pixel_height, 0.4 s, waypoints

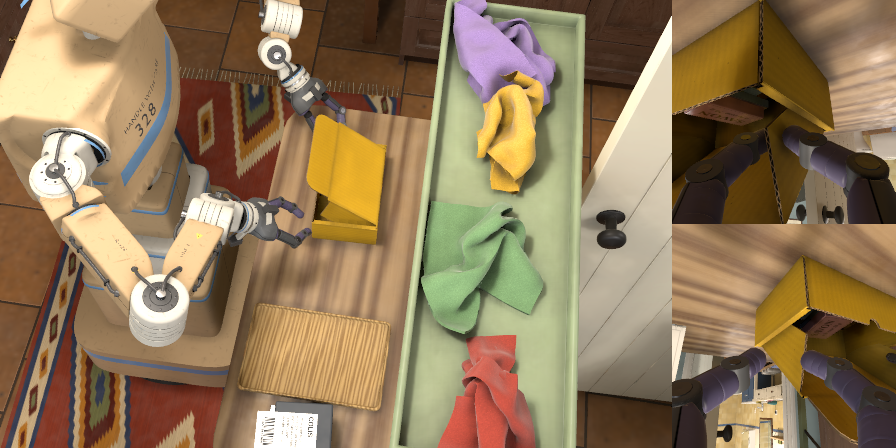R -55 1509 826, 66 69 31, -37 -6 93, 25, tips 0 -21 146, 0 20 147. L 25 1548 1067, 60 67 -44, 60 0 80, 0, tips 0 7 145, 0 -8 147. Base. Camera 1646, 1 88 48, 100 -1 0

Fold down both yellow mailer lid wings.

R306203204518512525501i500500500 L339135097500500500501t500493498i500519490 B500500500
